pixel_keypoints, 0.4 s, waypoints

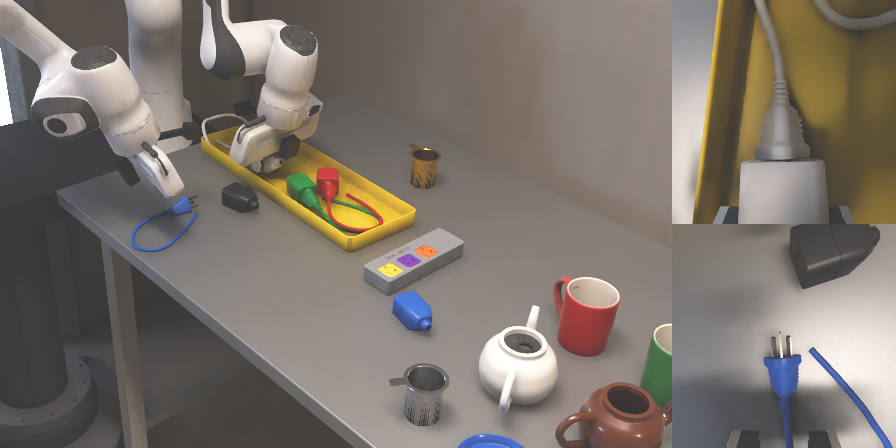R -313 -68 1594, 26 70 67, 56 46 -69, 28. L -132 -126 1748, -24 72 66, 67 -37 65, 42. Camera 861, 4 -85 -53

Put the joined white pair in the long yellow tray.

R299366500321434500332451500 L443341505445404507418423502
